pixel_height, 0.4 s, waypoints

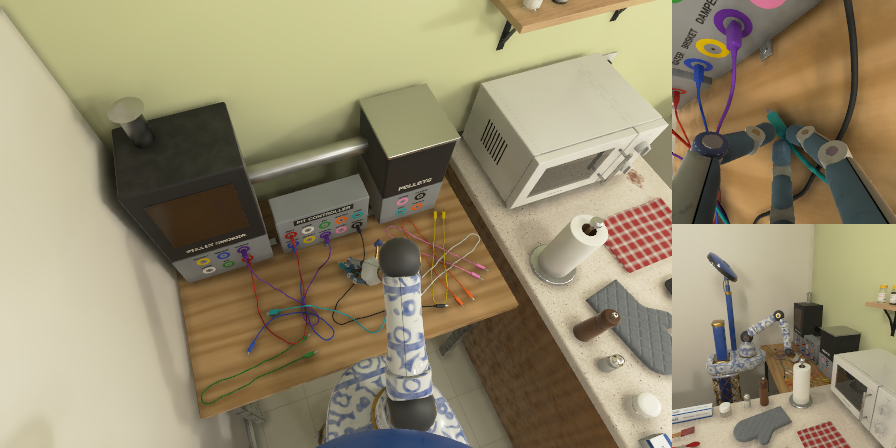R 29 1309 569, -67 64 37, 56 77 -31, 9, tips 0 -17 146, 8 6 151, -9 2 149. Base. Camera 1335, -1 87 49, 100 1 0

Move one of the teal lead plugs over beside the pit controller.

R349265046498501501491t500500500i488494495m507502498 B500500500
